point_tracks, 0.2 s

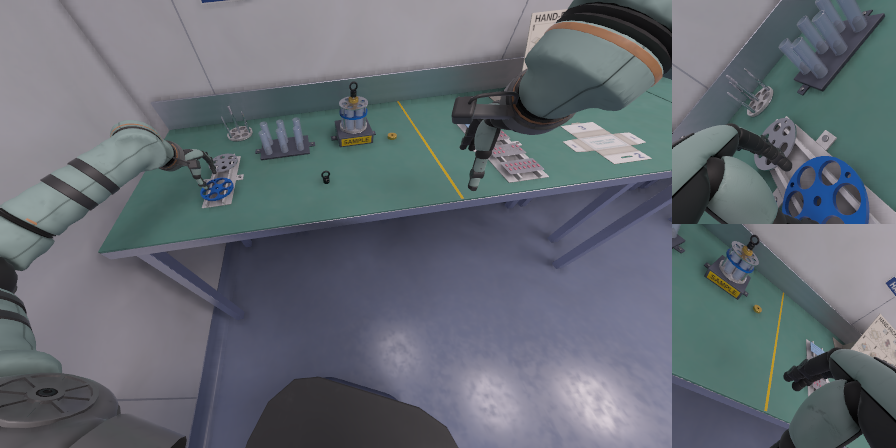R 212 -97 354, 6 60 79, 25 -78 58, 81, tips 13 -10 103, 18 89 104, 3 90 105. L -355 -128 625, 6 57 82, 4 82 -57, 66, tips 13 -9 105, 18 -69 105, 3 -105 101. Base. Camera 465, -6 -60 -80
0: (513.0, 75.9, 0.258)
1: (473.0, 183.1, 0.325)
2: (466.5, 143.2, 0.383)
3: (0.013, -0.010, 0.103)
4: (0.018, 0.089, 0.104)
5: (0.003, 0.090, 0.105)
10: (180.9, 139.5, 0.527)
11: (203.1, 188.4, 0.600)
12: (211.9, 166.7, 0.650)
13: (0.013, -0.009, 0.105)
14: (0.018, -0.069, 0.105)
15: (0.003, -0.105, 0.101)
base: (0.000, 0.000, 0.000)

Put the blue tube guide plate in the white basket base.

0: (513.2, 75.9, 0.258)
1: (473.0, 183.1, 0.325)
2: (466.6, 143.2, 0.382)
10: (180.9, 139.5, 0.527)
11: (203.0, 188.7, 0.600)
12: (212.0, 166.4, 0.650)
15: (0.003, -0.111, 0.099)
